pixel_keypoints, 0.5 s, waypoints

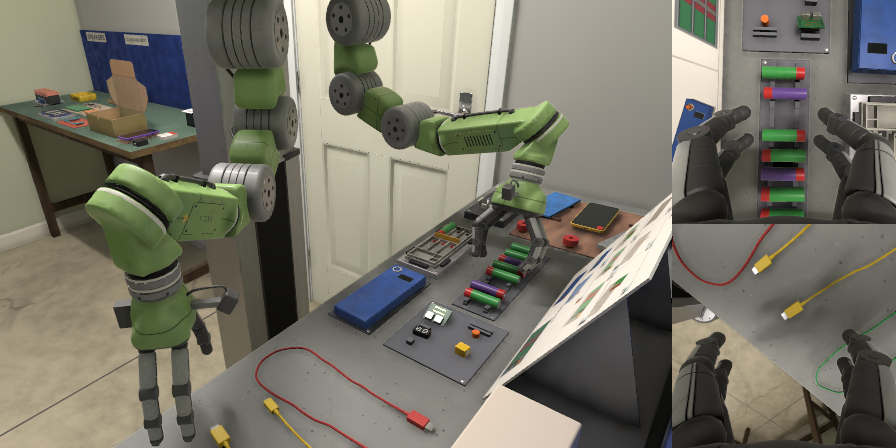R -197 208 627, 7 90 43, 10 43 -90, 126, tips 18 -74 147, 18 74 147, -18 74 147, -18 -74 147. L 318 64 926, -23 96 13, -76 -26 60, 74, tips 18 45 146, 18 -45 146, -18 -45 146, -18 45 147. Base. Camera 537, -3 -90 -44

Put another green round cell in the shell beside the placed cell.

R327625500357683500336807500 L680478513639556515688580512t500500500i500500500m500500500r500500500 B500500500
